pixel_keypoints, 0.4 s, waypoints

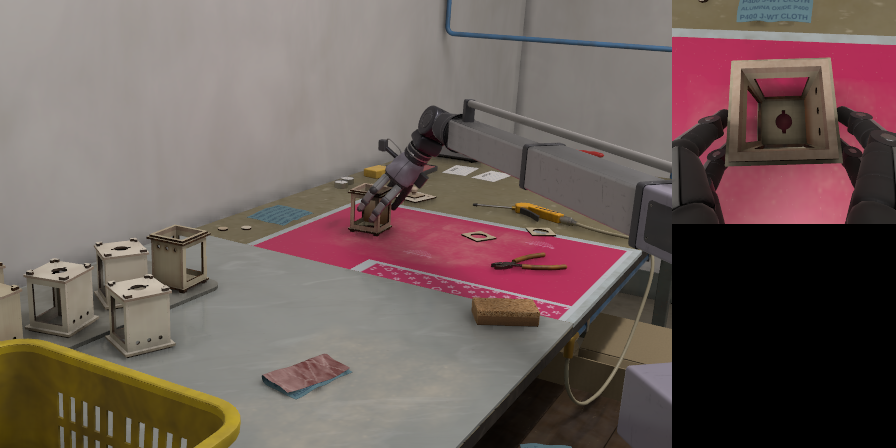R 100 -42 1970, -51 71 48, 47 -24 85, 102, tips 18 -59 147, 18 59 147, -18 58 147, -18 -59 147. Camera 582, 3 -96 -29

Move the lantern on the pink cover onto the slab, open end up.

R570415500533478506550465495t500513500i500485500m500485500r500515500
